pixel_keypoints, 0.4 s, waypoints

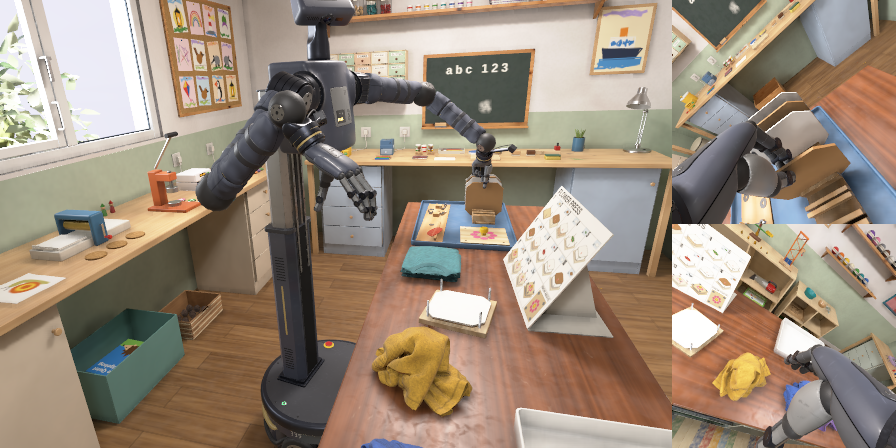R 17 -30 847, 5 94 34, 91 10 -41, 96, tips 15 -12 123, 21 106 124, 4 106 125, -13 107 122, -28 104 102. L 634 -168 1793, 5 94 34, -26 34 -90, 1, tips 15 -38 125, 24 -54 126, 7 -54 126, -10 -40 66, -21 -39 60. Base. Camera 629, -5 -94 -34

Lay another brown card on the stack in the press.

R505387500482472500534480500t500500500 L649397499647439502646438497t502482492i498507496m499507495r500500497l500500497 B500500500
